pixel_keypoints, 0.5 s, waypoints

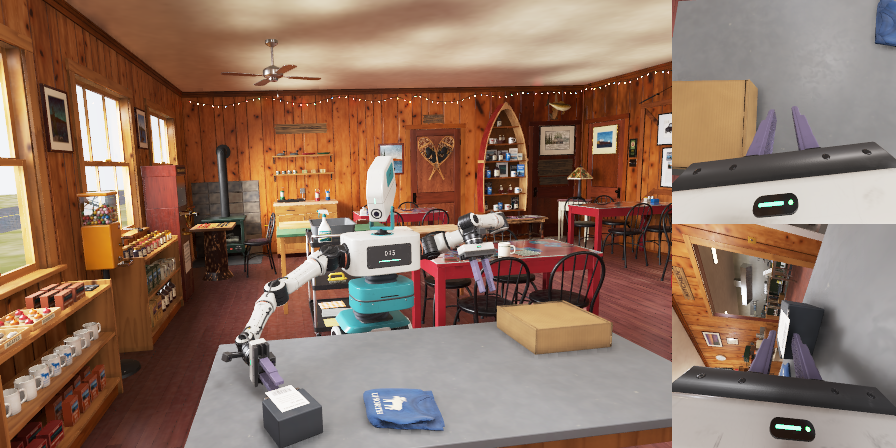R -157 445 1199, 50 23 -83, -3 97 25, 30. L 545 233 1591, 17 93 -33, -96 7 -27, 30. Base. Camera 672, -4 -99 -13

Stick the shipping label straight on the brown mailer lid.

R427710496443732496443756496 B500500500
